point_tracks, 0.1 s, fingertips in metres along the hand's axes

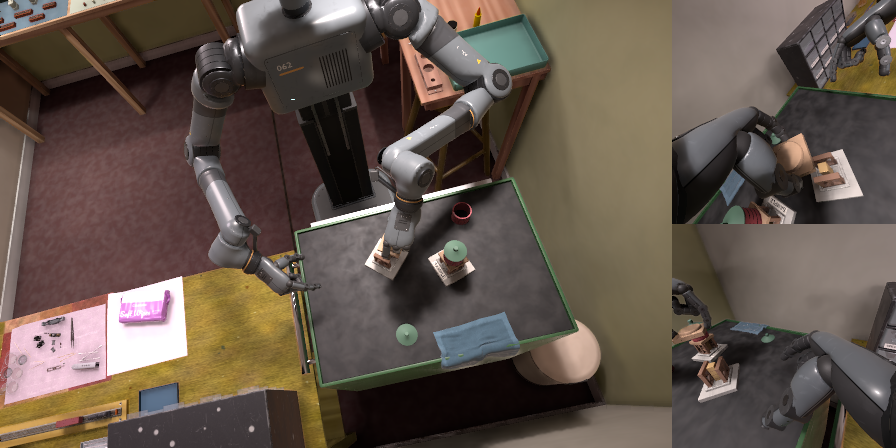R -79 131 1114, 75 -4 66, 42 81 -42, 55, tips 17 -2 124, 28 94 125, 6 44 75, -13 40 67. L 147 49 1047, 12 37 92, 27 -91 33, 34, tips 18 -12 124, 27 -80 125, 6 -45 63, -14 -43 56. Base. Camera 1167, -17 -38 -91
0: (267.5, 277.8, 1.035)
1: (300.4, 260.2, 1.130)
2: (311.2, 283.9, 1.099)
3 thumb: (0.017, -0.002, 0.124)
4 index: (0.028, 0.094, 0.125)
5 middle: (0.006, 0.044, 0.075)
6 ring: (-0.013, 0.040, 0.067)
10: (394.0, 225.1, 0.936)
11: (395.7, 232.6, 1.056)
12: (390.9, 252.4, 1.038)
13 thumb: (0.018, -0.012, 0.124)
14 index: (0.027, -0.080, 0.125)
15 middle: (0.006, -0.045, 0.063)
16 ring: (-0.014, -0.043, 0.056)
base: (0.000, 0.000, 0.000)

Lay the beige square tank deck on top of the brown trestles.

0: (267.6, 277.6, 1.035)
1: (300.5, 260.0, 1.130)
2: (311.3, 283.8, 1.099)
5 middle: (0.006, 0.044, 0.076)
6 ring: (-0.013, 0.041, 0.067)
10: (385.8, 228.9, 0.976)
11: (388.2, 237.9, 1.093)
12: (383.5, 251.5, 1.081)
13 thumb: (0.019, -0.022, 0.123)
14 index: (0.026, -0.070, 0.123)
16 ring: (-0.013, -0.043, 0.056)
